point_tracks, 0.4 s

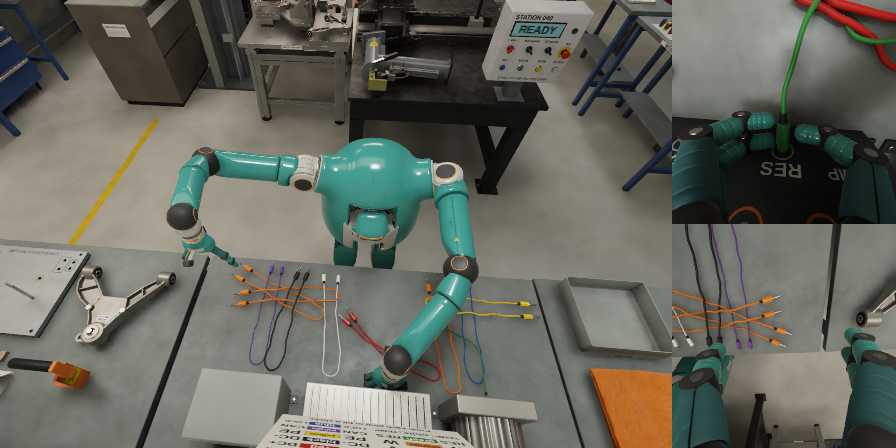R -393 119 1020, 0 59 81, -100 -6 4, 126, tips 0 -75 146, 12 74 147, -12 74 147. L 144 508 1006, -6 67 74, 99 10 -1, 19, tips 0 19 129, 12 -17 130, -12 -17 130. Base. Camera 1972, 0 -60 -80
0: (196.6, 240.1, 0.924)
1: (232.6, 262.6, 1.017)
2: (187.0, 259.4, 1.024)
3: (0.000, -0.075, 0.146)
4: (0.012, 0.074, 0.147)
5: (-0.012, 0.074, 0.147)
10: (388.6, 374.1, 0.918)
11: (387.8, 387.7, 1.006)
12: (375.4, 386.3, 1.007)
13: (0.000, 0.019, 0.129)
14: (0.012, -0.017, 0.130)
15: (-0.012, -0.017, 0.130)
base: (0.000, 0.000, 0.000)

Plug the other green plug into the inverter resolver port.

0: (196.5, 240.2, 0.924)
1: (232.5, 262.7, 1.017)
2: (186.9, 259.5, 1.024)
10: (388.5, 374.2, 0.920)
11: (386.2, 387.5, 1.008)
12: (376.7, 386.5, 1.008)
13: (0.000, 0.014, 0.129)
14: (0.012, -0.013, 0.130)
15: (-0.012, -0.013, 0.130)
